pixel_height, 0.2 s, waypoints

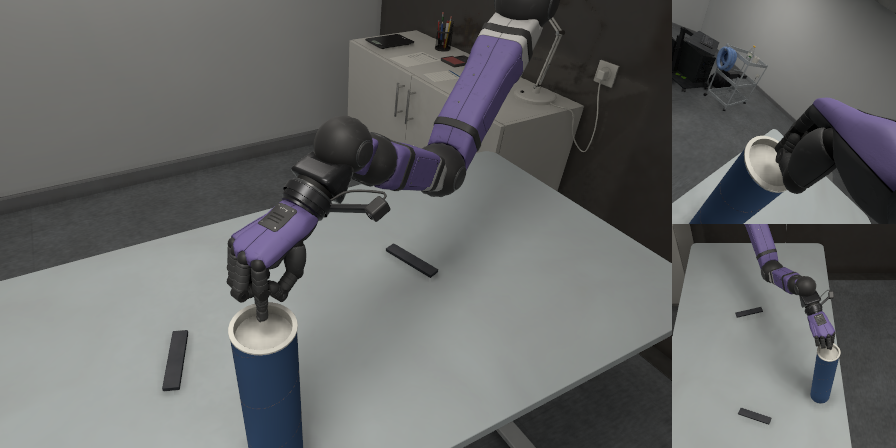R -85 459 442, -16 94 -31, -66 -34 -67, 0, tips 22 45 80, 18 50 119, 6 36 87, -8 32 78, -20 32 71. Base. Camera 807, 1 59 81, 100 -1 0

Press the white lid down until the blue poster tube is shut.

R263324325500501500500t500500500i500499500m500500500r500500500l499500501 B500500500
